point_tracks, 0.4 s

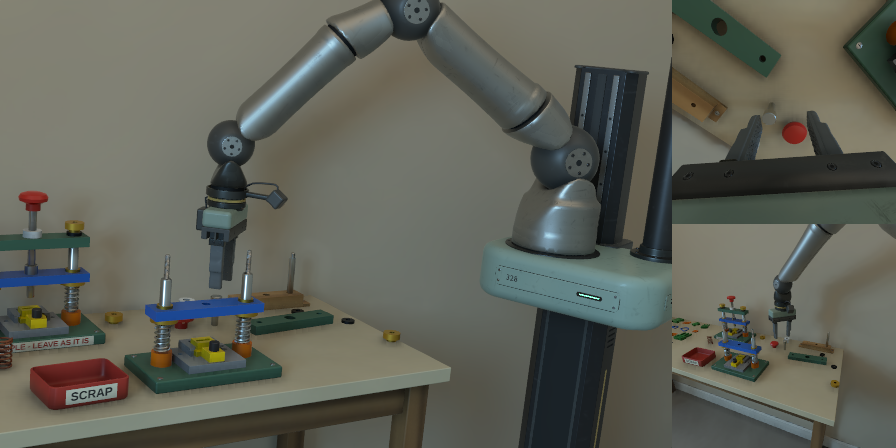R -191 88 1612, -9 98 19, -16 17 -97, 52. Base. Camera 1304, 9 -98 -19
0: (225.4, 205.4, 1.590)
1: (225.9, 271.5, 1.647)
2: (213.9, 281.1, 1.577)
base: (0.000, 0.000, 0.000)

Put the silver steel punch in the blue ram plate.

0: (221.9, 211.1, 1.615)
1: (224.4, 276.0, 1.672)
2: (208.1, 285.3, 1.604)
